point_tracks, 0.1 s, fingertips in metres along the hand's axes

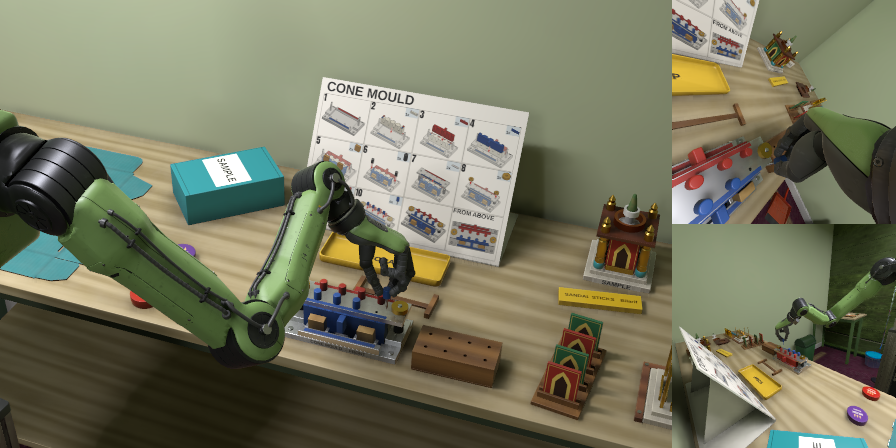R 84 107 1683, 6 94 33, 99 -9 9, 7, tips 15 36 124, 24 56 126, 6 58 125, -10 41 61. Base. Camera 1180, 1 -82 -57
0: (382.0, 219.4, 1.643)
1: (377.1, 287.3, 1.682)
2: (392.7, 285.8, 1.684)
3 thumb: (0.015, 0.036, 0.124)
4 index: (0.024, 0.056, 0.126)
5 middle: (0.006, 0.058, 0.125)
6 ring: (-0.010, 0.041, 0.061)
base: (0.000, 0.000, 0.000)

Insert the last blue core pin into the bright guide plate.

0: (372.8, 219.2, 1.654)
1: (371.5, 286.3, 1.694)
2: (383.0, 284.6, 1.697)
3 thumb: (0.016, 0.041, 0.122)
4 index: (0.024, 0.053, 0.125)
5 middle: (0.006, 0.056, 0.124)
